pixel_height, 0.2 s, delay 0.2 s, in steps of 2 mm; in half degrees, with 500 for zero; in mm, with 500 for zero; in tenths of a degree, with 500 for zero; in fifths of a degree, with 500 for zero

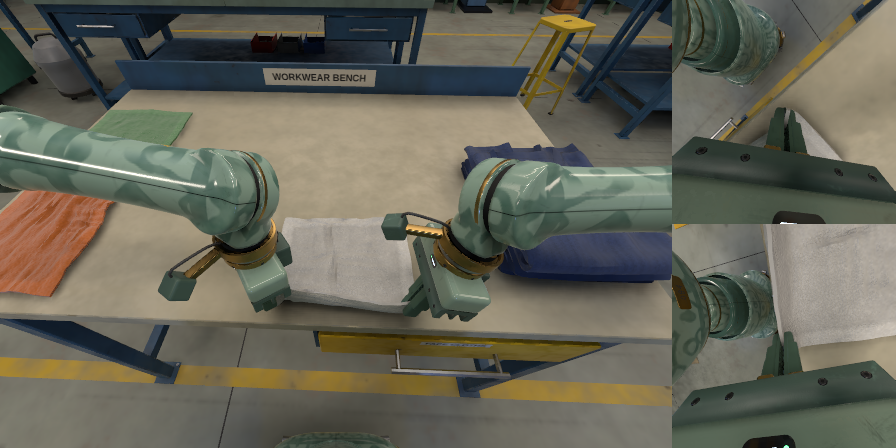R 111 387 153, -26 96 -11, -1 11 99, 3. L -104 393 165, -1 99 -11, -53 9 84, 3. Base. Head 0 52. Camera 1263, 0 78 62, 100 0 0

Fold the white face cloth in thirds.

R409283444479497500497 L268282439479501500498 B500500500
